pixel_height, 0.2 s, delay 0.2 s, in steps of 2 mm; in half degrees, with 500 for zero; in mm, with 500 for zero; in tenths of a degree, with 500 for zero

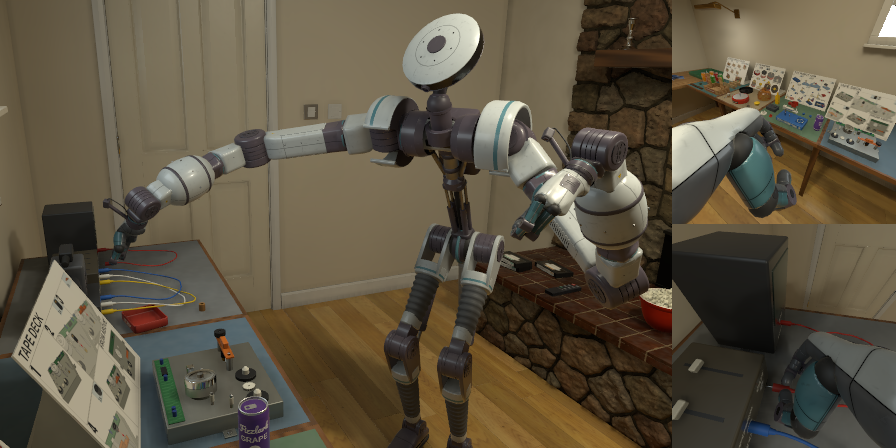R -721 632 1669, -33 88 -35, -30 25 92, 0, tips 24 42 133, 28 68 136, 9 55 79. L 368 326 1062, -54 82 19, 34 0 94, 13, tips 24 -34 133, 26 -82 135, 9 -54 93. Base. Camera 1446, 0 28 96, 100 -1 0

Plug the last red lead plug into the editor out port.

R109265407500501500500t501505498i501495498m500500502 L514234560t500500500i500500500m500500500 B500500500
